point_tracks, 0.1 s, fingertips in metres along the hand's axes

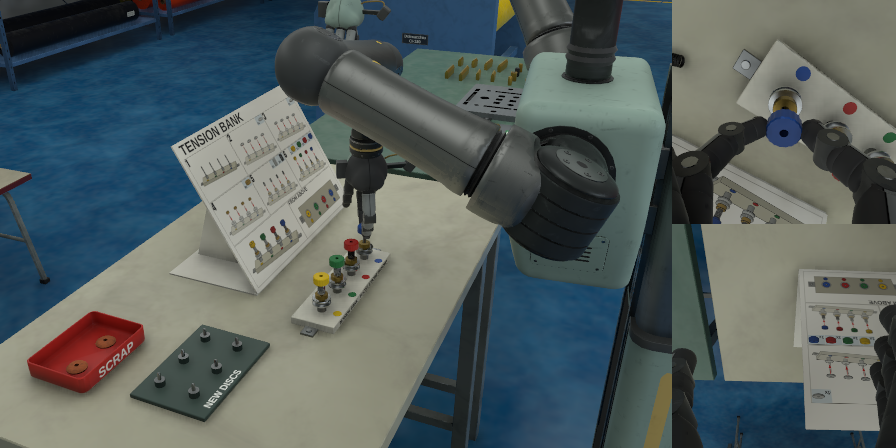R 21 -335 1509, 1 89 46, -30 44 -85, 126, tips 0 -75 145, 23 74 147, 0 74 147, -23 74 147. L 54 0 1333, 0 87 49, 12 48 -87, 21, tips 0 21 145, 23 -87 141, 0 -18 147, -23 -89 140. Base. Camera 701, -1 -89 -46
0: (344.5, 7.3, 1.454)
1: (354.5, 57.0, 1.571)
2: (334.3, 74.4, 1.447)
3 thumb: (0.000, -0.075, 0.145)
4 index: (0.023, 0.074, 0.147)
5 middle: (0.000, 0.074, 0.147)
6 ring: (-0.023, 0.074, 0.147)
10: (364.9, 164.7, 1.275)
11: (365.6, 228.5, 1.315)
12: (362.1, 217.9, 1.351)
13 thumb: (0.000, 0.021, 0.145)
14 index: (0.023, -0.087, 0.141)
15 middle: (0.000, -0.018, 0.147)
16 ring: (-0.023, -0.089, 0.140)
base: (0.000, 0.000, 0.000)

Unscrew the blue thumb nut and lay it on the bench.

0: (344.7, 7.3, 1.454)
1: (354.7, 57.0, 1.571)
2: (334.5, 74.4, 1.447)
10: (366.0, 164.5, 1.275)
11: (369.2, 227.7, 1.317)
12: (359.6, 218.5, 1.348)
13 thumb: (0.000, 0.022, 0.145)
15 middle: (0.000, -0.017, 0.147)
16 ring: (-0.023, -0.090, 0.140)
